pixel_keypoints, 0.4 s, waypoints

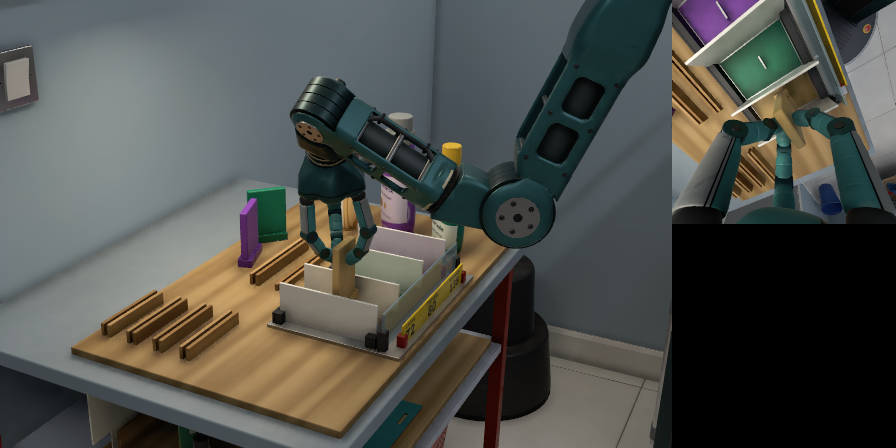R 3 40 1297, 9 90 43, 2 43 -90, 5, tips 0 -6 149, 17 10 152, -6 3 150. Base. Camera 1519, 0 -92 -38

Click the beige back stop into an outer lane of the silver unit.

R494429502501536511501560494t500522484i464479471m532482469 B501500500
